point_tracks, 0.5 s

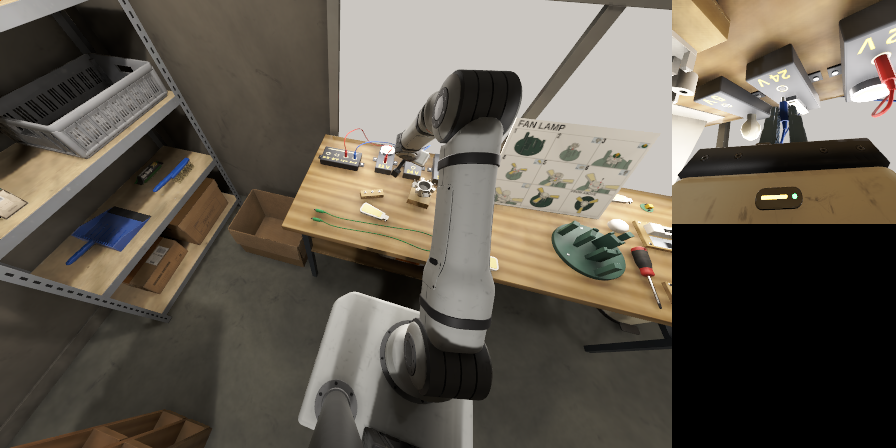R 319 -257 907, 43 -4 90, -78 -52 35, 11. Base. Camera 707, 0 -53 -85
0: (410.5, 151.9, 0.799)
1: (417.9, 160.7, 0.902)
2: (410.9, 157.5, 0.913)
base: (0.000, 0.000, 0.000)

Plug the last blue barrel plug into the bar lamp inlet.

0: (409.7, 154.6, 0.809)
1: (415.8, 162.4, 0.914)
2: (411.4, 160.3, 0.921)
